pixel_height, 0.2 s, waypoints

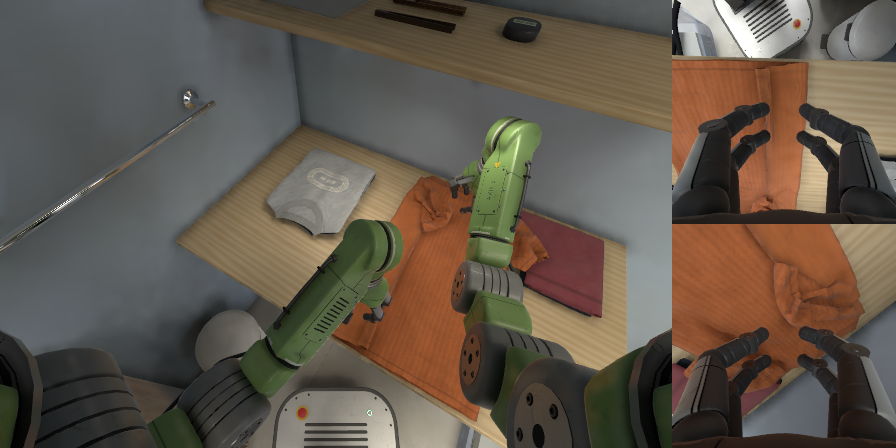R 363 608 514, 5 98 20, -29 -18 94, 33, tips 18 -24 147, 18 25 147, -18 24 147, -18 -24 147. L 55 624 224, 0 100 0, -86 0 51, 32, tips 18 24 147, 18 -24 146, -18 -24 146, -18 24 146. Base. Head 0 54. Camera 755, 0 81 58, 100 0 0

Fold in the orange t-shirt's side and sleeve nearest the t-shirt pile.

R459199143499484496499t500500500i500500500m500500500r500500500 L360303131t500500500i500500500m500500500r500500500 B500500500
